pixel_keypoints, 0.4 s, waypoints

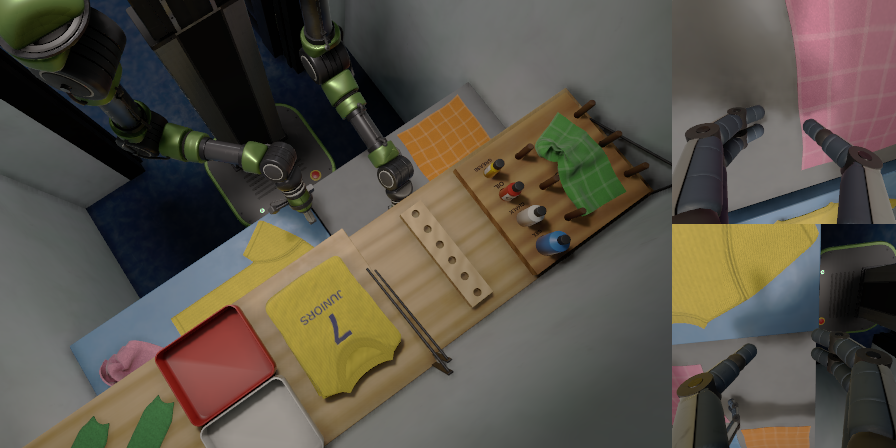R -98 -49 1297, 0 19 98, -56 -81 16, 60, tips 0 -39 145, 12 38 147, -12 38 147. L 199 8 1384, 7 37 92, 35 86 -37, 42, tips 0 30 145, 12 -29 147, -12 -30 147. Base. Camera 1376, 0 -19 -98

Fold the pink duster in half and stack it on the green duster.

R461457500474492500456454501t500500500i500500500m500500500 L580515501577539510571515501t500500500i500500500m500500500 B500500500
